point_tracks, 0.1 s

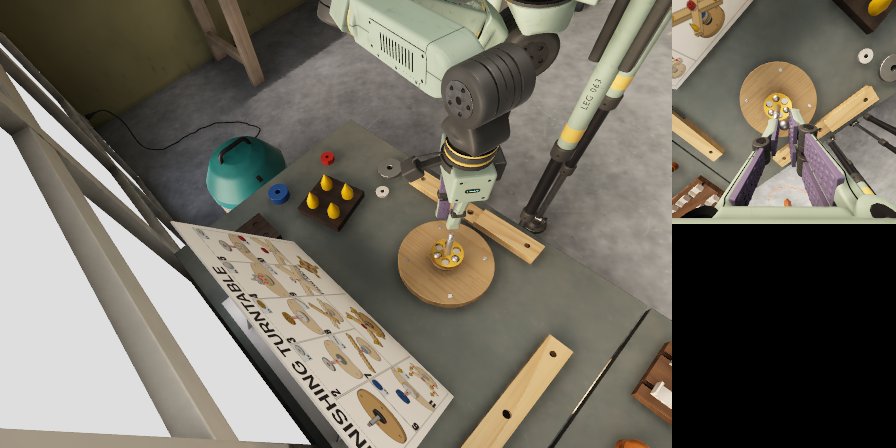R 189 -15 580, 13 52 84, -3 -85 53, 12. Base. Camera 661, -14 -53 -84
0: (464.2, 165.1, 0.479)
1: (453.4, 222.2, 0.571)
2: (449.4, 205.9, 0.588)
base: (0.000, 0.000, 0.000)

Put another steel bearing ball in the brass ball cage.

0: (477.6, 174.3, 0.483)
1: (464.9, 228.4, 0.577)
2: (460.9, 214.3, 0.592)
